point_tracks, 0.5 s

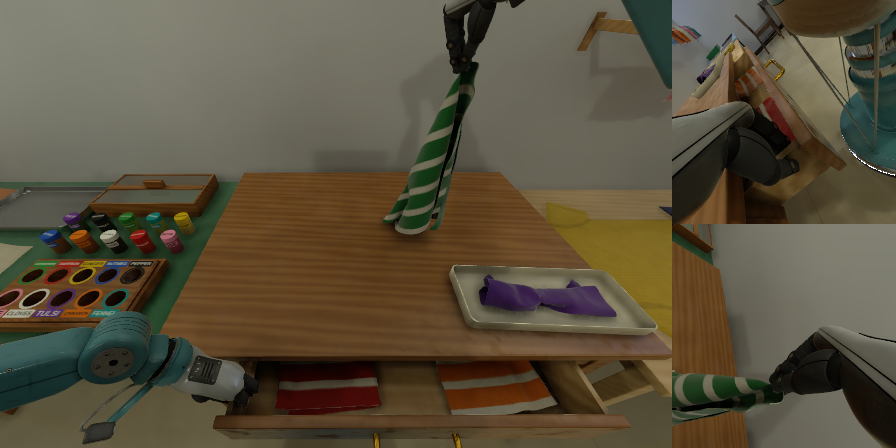R 208 -264 407, 28 44 86, -56 -65 51, 0, tips 14 45 125, 21 50 126, 3 48 126. L -185 317 451, 1 74 67, -100 0 1, 4, tips 15 -38 124, 21 -57 125, 5 -58 124. Base. Head 0 42. Camera 1307, 0 -74 -67
0: (477.5, -34.5, 0.304)
1: (466.9, 64.5, 0.401)
2: (456.9, 60.6, 0.412)
3: (0.014, 0.045, 0.125)
4: (0.021, 0.050, 0.126)
5: (0.003, 0.048, 0.126)
10: (210.9, 375.3, 0.371)
11: (226.7, 397.2, 0.451)
12: (240.1, 397.2, 0.451)
13: (0.015, -0.038, 0.124)
14: (0.021, -0.057, 0.125)
15: (0.005, -0.058, 0.124)
base: (0.000, 0.000, 0.000)
head: (0.001, 0.734)

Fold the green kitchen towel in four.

0: (477.8, -34.2, 0.304)
1: (467.1, 64.6, 0.402)
2: (457.1, 60.7, 0.412)
3: (0.019, 0.077, 0.110)
4: (0.019, 0.029, 0.115)
5: (0.005, 0.037, 0.119)
10: (211.1, 374.9, 0.371)
11: (228.0, 396.9, 0.451)
12: (239.0, 396.9, 0.451)
13: (0.016, -0.059, 0.116)
14: (0.019, -0.042, 0.118)
15: (0.005, -0.052, 0.121)
